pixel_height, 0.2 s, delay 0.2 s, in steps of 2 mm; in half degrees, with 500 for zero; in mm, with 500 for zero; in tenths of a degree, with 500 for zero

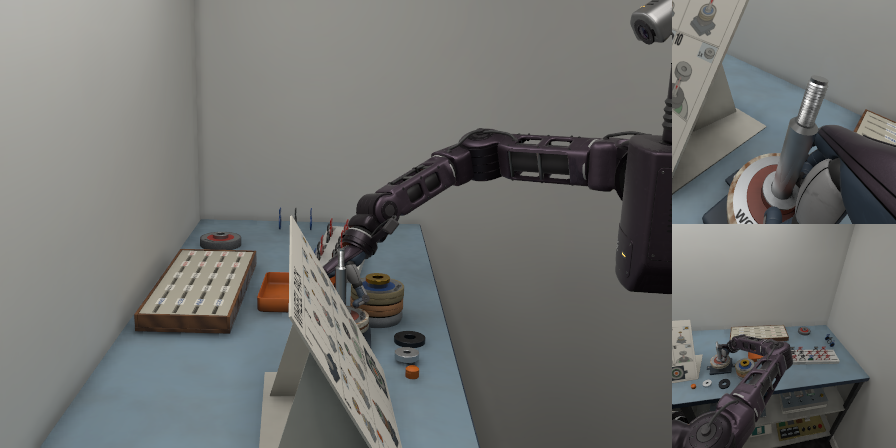R 17 526 1361, 14 88 -45, -96 0 -28, 29, tips 13 11 91, 13 68 91, 5 37 62, -8 34 55, -18 33 50. Base. Camera 1492, 0 26 96, 100 -2 0

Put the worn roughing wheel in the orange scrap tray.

R339317477500500500492t500505500i500494500m500500500l500500500 B500500500
